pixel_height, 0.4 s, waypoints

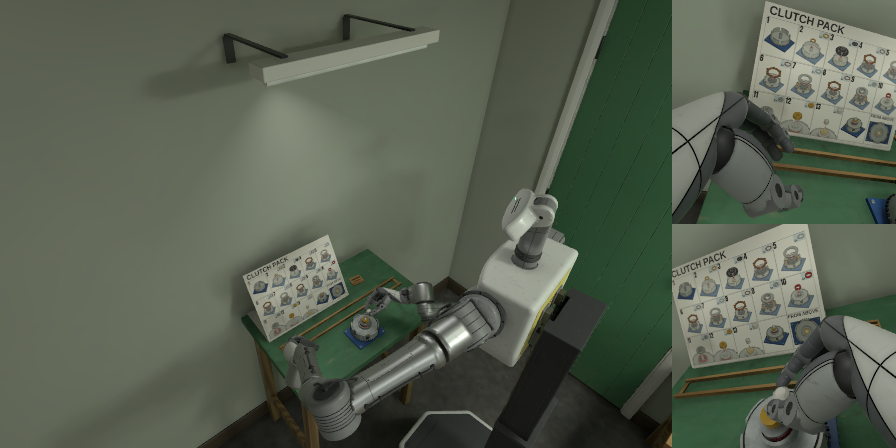R 123 1258 1076, -70 61 -38, -47 1 88, 6, tips 16 34 134, 17 65 135, 7 48 73, -11 45 65. L -112 1241 896, 45 67 59, 80 -1 -60, 36, tips 14 -24 134, 26 -77 135, 7 -77 135, -11 -43 71. Camera 1377, -1 61 80, 100 1 0

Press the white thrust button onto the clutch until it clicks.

R365313119499502500494t500504499i501495499m500500498r500500498 L307345136500501501501t500500500r500500500
